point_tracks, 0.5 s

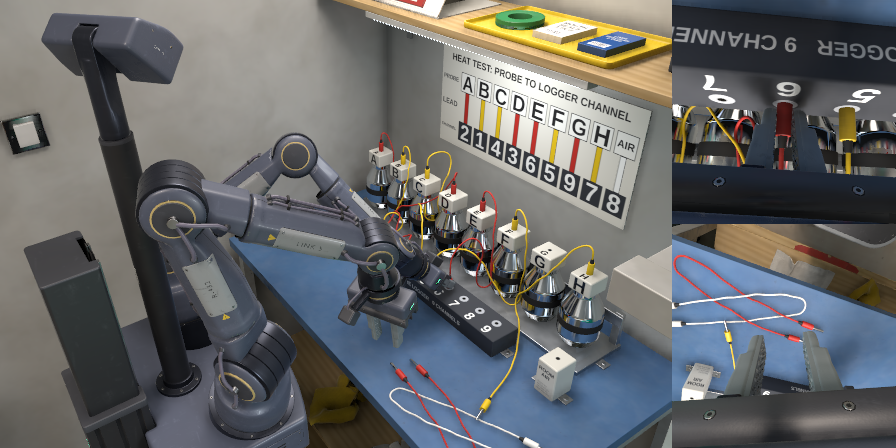R 92 200 1109, 14 75 65, -84 -26 48, 32. L 275 143 1538, 65 34 68, -53 -43 73, 13. Base. Camera 1030, -5 -84 -54
0: (379.8, 289.3, 1.031)
1: (399.0, 339.6, 1.097)
2: (373.7, 329.8, 1.122)
10: (418.6, 266.8, 1.456)
11: (441.5, 277.5, 1.550)
12: (450.2, 284.1, 1.526)
base: (0.000, 0.000, 0.000)

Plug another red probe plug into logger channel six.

0: (379.8, 289.2, 1.031)
1: (399.0, 339.6, 1.097)
2: (373.7, 329.7, 1.122)
10: (418.3, 271.1, 1.464)
11: (442.1, 283.4, 1.554)
12: (447.5, 287.6, 1.539)
